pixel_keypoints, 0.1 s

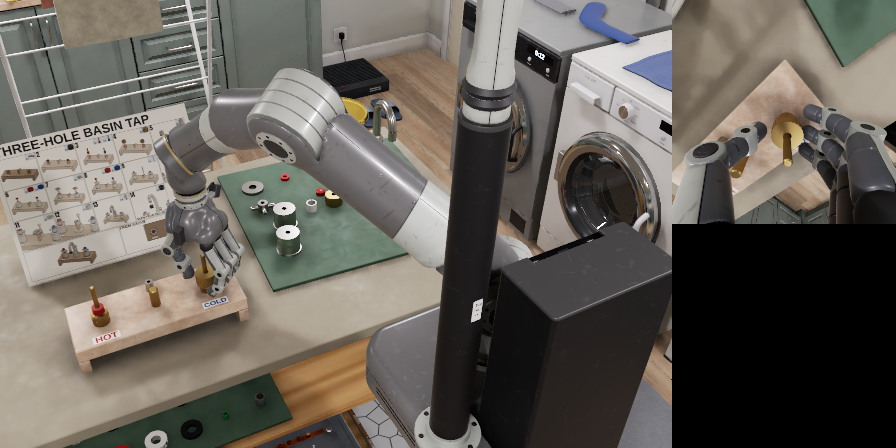R -259 96 1445, 2 79 61, 94 20 -28, 46, tips 0 -35 176, 30 33 178, 0 34 178, -30 33 178. Base. Camera 1054, -2 -79 -61

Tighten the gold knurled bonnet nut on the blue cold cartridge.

R360500500349573493386572506t500500500i500501500m500499500r500501500 B500500500
